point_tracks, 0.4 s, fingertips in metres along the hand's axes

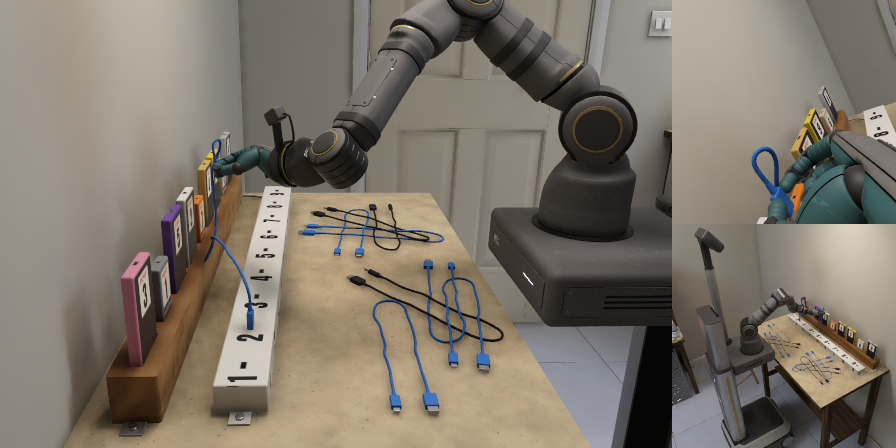R -183 -82 936, -96 26 7, -1 -31 95, 1, tips 14 30 91, 15 50 92, 5 37 53. Base. Camera 1243, 1 -95 -33
0: (289.5, 147.0, 0.928)
1: (211.3, 169.9, 0.926)
2: (213.7, 166.7, 0.947)
3 thumb: (0.014, 0.030, 0.091)
4 index: (0.015, 0.050, 0.092)
5 middle: (0.005, 0.037, 0.053)
base: (0.000, 0.000, 0.000)

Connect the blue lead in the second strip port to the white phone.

0: (262.9, 162.6, 0.908)
1: (180.4, 175.6, 0.905)
2: (183.9, 173.0, 0.925)
3 thumb: (0.018, 0.052, 0.076)
4 index: (0.020, 0.030, 0.077)
5 middle: (0.005, 0.037, 0.052)
